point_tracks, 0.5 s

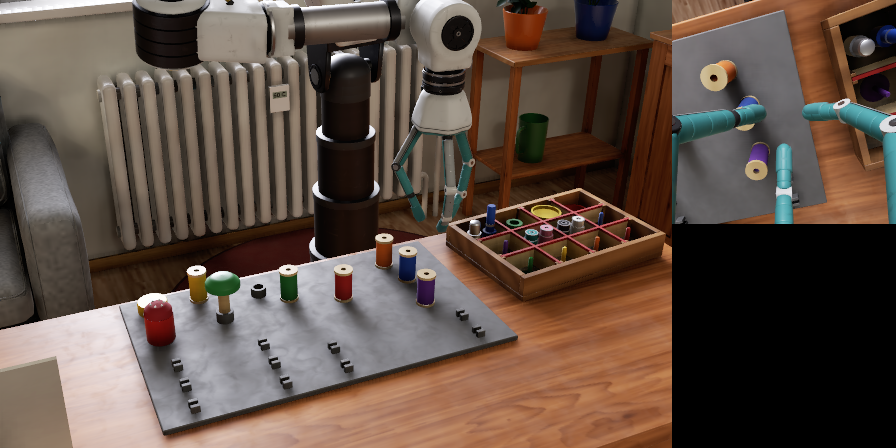R 154 -10 1285, 1 89 46, 93 16 -33, 37, tips 0 -25 199, 22 13 200, -21 12 200. Base. Camera 1534, -1 -89 -46
0: (439.6, 142.6, 1.230)
1: (417.9, 213.3, 1.294)
2: (454.5, 219.1, 1.275)
3: (0.000, -0.025, 0.199)
4: (0.022, 0.013, 0.200)
5: (-0.021, 0.012, 0.200)
base: (0.000, 0.000, 0.000)

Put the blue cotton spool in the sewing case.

0: (409.9, 159.6, 1.222)
1: (388.7, 229.9, 1.286)
2: (425.5, 235.8, 1.269)
3: (0.000, -0.024, 0.200)
5: (-0.021, 0.012, 0.199)
